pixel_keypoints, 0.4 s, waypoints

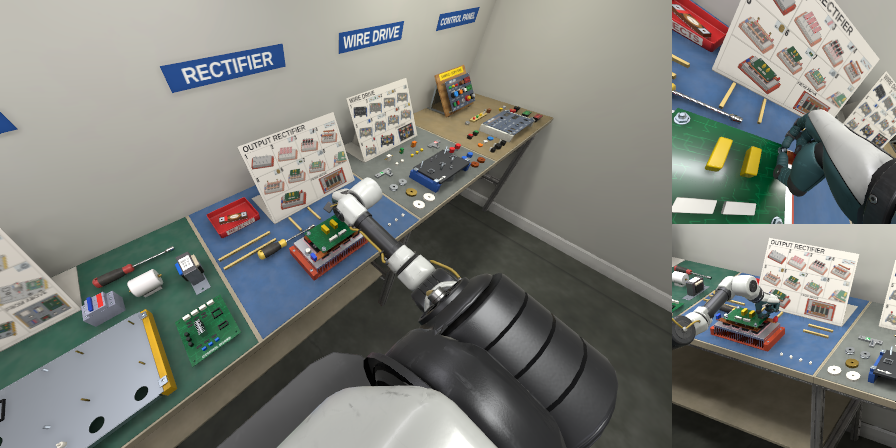R 14 -31 861, -4 61 79, -44 -72 54, 2, tips 18 34 106, 18 57 108, 7 44 63, -10 42 57, -22 41 52. Base. Head -40 48. Camera 699, 0 -67 -74

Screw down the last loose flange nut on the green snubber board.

R503450497503488502503484496t501513494i503488492m500500500r499501499l501499500 B500500500
